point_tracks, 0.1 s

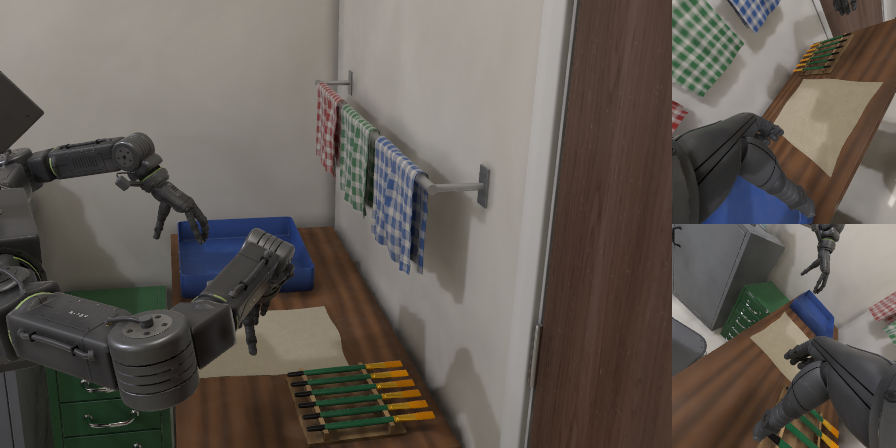R -146 184 1340, -2 94 33, -28 -32 90, 81, tips 13 -10 103, 18 89 104, 3 90 105, -11 90 102, -24 88 86. L -332 27 1719, -2 94 33, -98 -8 17, 81, tips 13 10 103, 18 -89 104, 3 -90 105, -11 -90 102, -24 -88 86. Base. Camera 781, 2 -94 -33
0: (245.0, 267.2, 1.301)
1: (252.0, 348.6, 1.295)
2: (240.9, 321.4, 1.386)
3: (0.013, -0.010, 0.103)
4: (0.018, 0.089, 0.104)
5: (0.003, 0.090, 0.105)
6: (-0.011, 0.090, 0.102)
7: (-0.024, 0.088, 0.086)
10: (175.6, 181.5, 1.680)
11: (155.5, 234.0, 1.727)
12: (200.7, 238.0, 1.711)
13: (0.013, 0.010, 0.103)
14: (0.018, -0.089, 0.104)
15: (0.003, -0.090, 0.105)
16: (-0.011, -0.090, 0.102)
17: (-0.024, -0.088, 0.086)
base: (0.000, 0.000, 0.000)

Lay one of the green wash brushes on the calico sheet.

0: (244.9, 267.0, 1.301)
1: (252.0, 348.3, 1.295)
2: (240.9, 321.1, 1.386)
10: (175.6, 181.4, 1.680)
11: (155.6, 233.9, 1.728)
12: (200.7, 237.9, 1.711)
base: (0.026, 0.049, -0.060)
